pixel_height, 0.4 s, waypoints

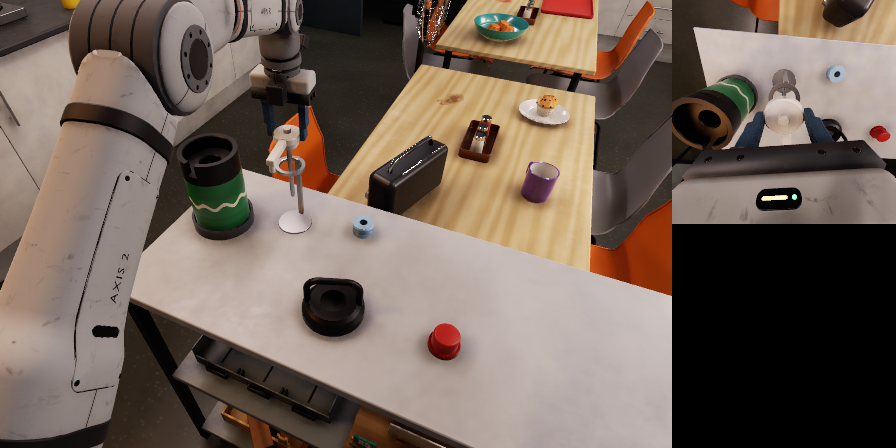R -95 455 732, 0 100 -1, 97 0 -26, 57. Camera 705, 0 70 72, 100 0 0

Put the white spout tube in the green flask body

R278084346500501500488
